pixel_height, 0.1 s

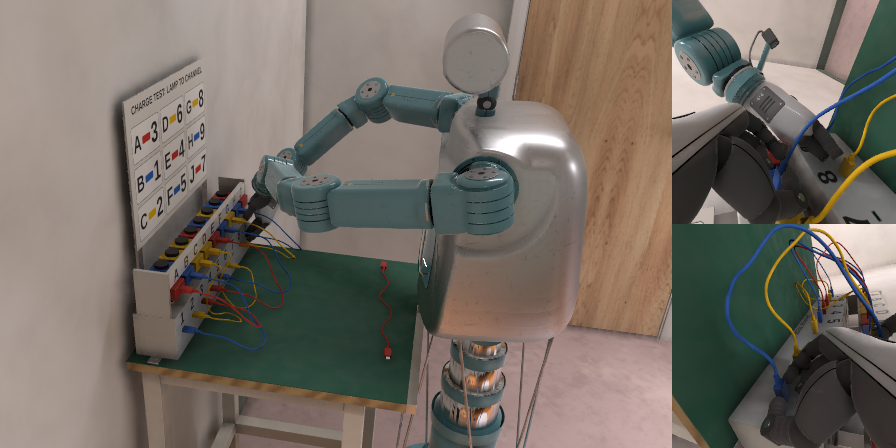R -191 796 1554, -54 84 8, -9 3 -100, 10, tips 17 29 107, 18 65 108, 6 43 74. L -187 705 1497, -58 81 12, -20 0 -98, 8, tips 19 -30 106, 18 -64 108, 6 -43 74. Base. Camera 847, 2 43 90, 100 -5 0

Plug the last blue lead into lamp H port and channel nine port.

R248235051500500500501t500500500i499500500m500500500 L246213144499505500501t499501501i499500500m500500500 B500500500
